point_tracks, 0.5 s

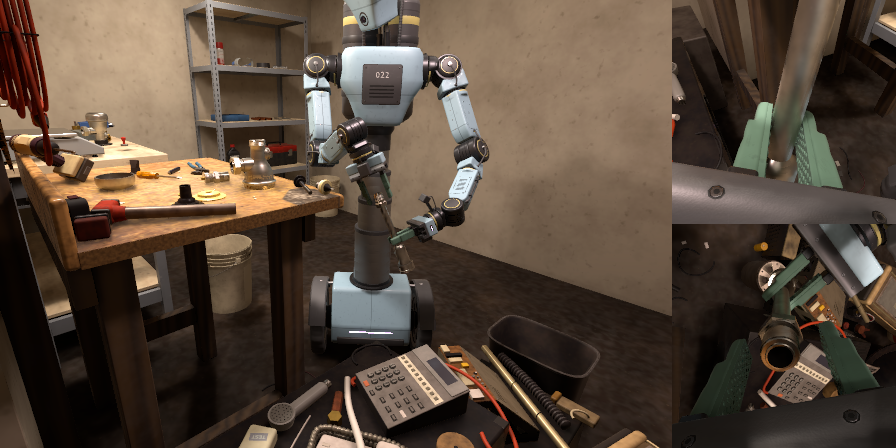R 130 -80 1125, 40 90 19, 87 -30 -39, 55. L 177 49 1151, -90 41 -10, -16 -11 98, 20. Camera 1154, 1 -95 -32
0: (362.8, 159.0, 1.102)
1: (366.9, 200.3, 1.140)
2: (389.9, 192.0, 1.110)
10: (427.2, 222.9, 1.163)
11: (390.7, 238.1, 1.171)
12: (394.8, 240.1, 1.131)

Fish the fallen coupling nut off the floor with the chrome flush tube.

0: (359.1, 150.1, 1.097)
1: (363.3, 192.0, 1.134)
2: (386.3, 183.4, 1.104)
10: (427.2, 222.6, 1.162)
11: (391.7, 238.2, 1.160)
12: (393.8, 239.2, 1.140)
